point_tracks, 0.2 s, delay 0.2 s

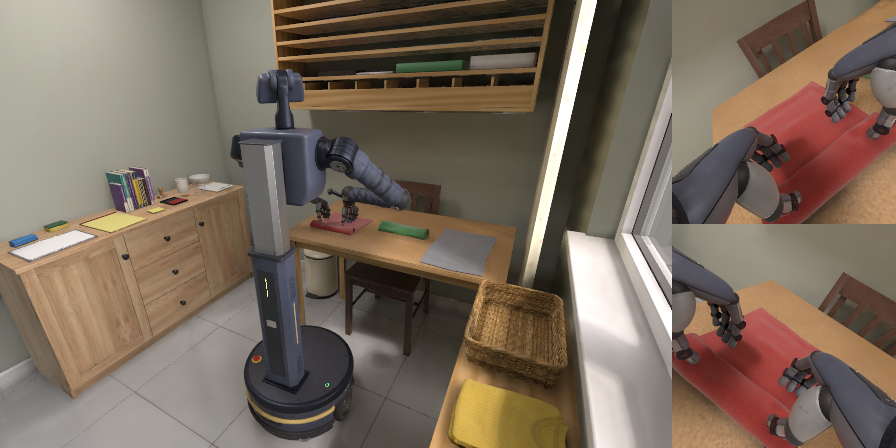R 47 -14 1820, -19 89 41, 34 -33 88, 40, tips 15 19 124, 21 75 125, 4 74 126, -13 74 122, -28 76 109. L -66 -36 1881, 17 96 21, -64 27 -72, 40, tips 15 -19 124, 21 -75 125, 4 -74 125, -13 -75 122, -28 -77 110. Base. Camera 788, -3 -92 -39
0: (348.4, 199.8, 1.771)
1: (342.0, 222.3, 1.794)
2: (345.6, 218.6, 1.846)
3: (0.015, 0.019, 0.124)
4: (0.021, 0.075, 0.125)
5: (0.004, 0.074, 0.126)
6: (-0.013, 0.074, 0.122)
7: (-0.028, 0.076, 0.109)
10: (319.0, 195.4, 1.855)
11: (319.3, 218.0, 1.859)
12: (326.6, 215.2, 1.902)
13: (0.015, -0.019, 0.124)
14: (0.021, -0.075, 0.125)
15: (0.004, -0.074, 0.125)
16: (-0.013, -0.075, 0.122)
17: (-0.028, -0.077, 0.110)
base: (0.000, 0.000, 0.000)

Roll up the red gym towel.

0: (348.3, 199.9, 1.770)
1: (341.8, 222.3, 1.793)
2: (345.4, 218.7, 1.846)
5: (0.004, 0.075, 0.126)
10: (319.0, 195.4, 1.854)
11: (319.3, 218.0, 1.858)
12: (326.6, 215.2, 1.901)
16: (-0.013, -0.075, 0.123)
17: (-0.028, -0.077, 0.109)
